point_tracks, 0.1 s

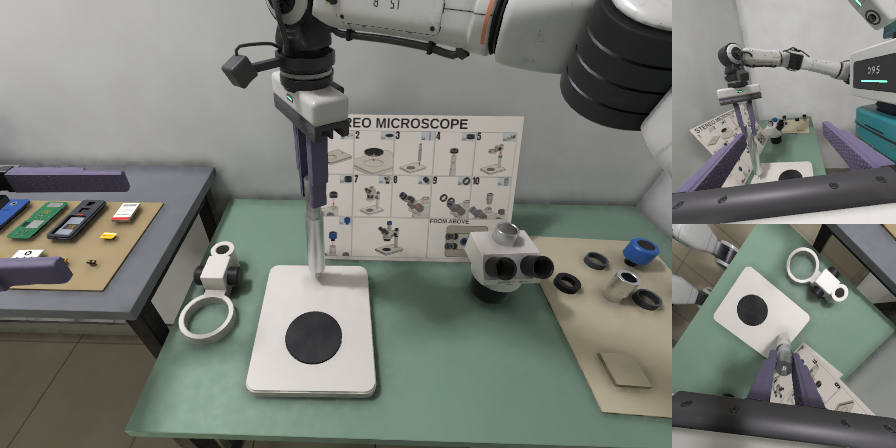R -36 -48 504, 0 75 66, -49 -57 66, 24. L -252 -5 328, 99 -2 13, 11 65 -75, 128. Base. Camera 1246, 0 -75 -66
0: (308.0, 117.9, 0.425)
1: (318.7, 199.6, 0.490)
2: (306.1, 185.1, 0.519)
10: (-48.9, 220.2, 0.312)
11: (45.5, 273.5, 0.272)
12: (115.7, 178.3, 0.384)
base: (0.000, 0.000, 0.000)

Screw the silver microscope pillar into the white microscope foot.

0: (307.5, 121.3, 0.429)
1: (314.7, 197.9, 0.501)
2: (308.9, 191.2, 0.515)
10: (-49.3, 220.2, 0.312)
11: (45.3, 273.7, 0.271)
12: (115.7, 178.2, 0.383)
